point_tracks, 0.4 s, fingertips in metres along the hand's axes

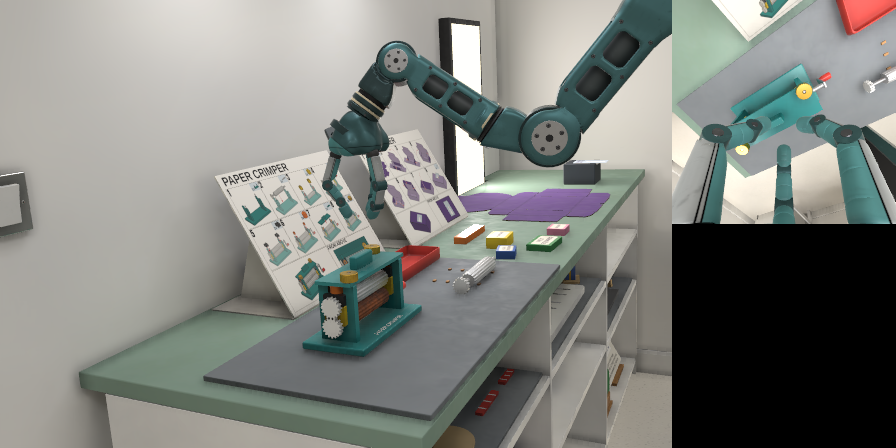R 46 -27 1194, 7 98 19, 100 -7 -1, 35, tips 0 -27 153, 22 13 153, -22 13 153. Base. Camera 1277, -7 -98 -19
0: (357.6, 135.3, 1.171)
1: (345.8, 208.3, 1.194)
2: (378.9, 205.9, 1.193)
3 thumb: (0.000, -0.027, 0.153)
4 index: (0.022, 0.013, 0.153)
5 middle: (-0.022, 0.013, 0.153)
base: (0.000, 0.000, 0.000)

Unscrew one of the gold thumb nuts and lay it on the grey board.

0: (357.6, 135.3, 1.169)
1: (345.8, 208.4, 1.192)
2: (378.9, 206.1, 1.191)
3 thumb: (0.000, -0.026, 0.153)
4 index: (0.022, 0.014, 0.153)
5 middle: (-0.022, 0.014, 0.153)
base: (0.000, 0.000, -0.074)
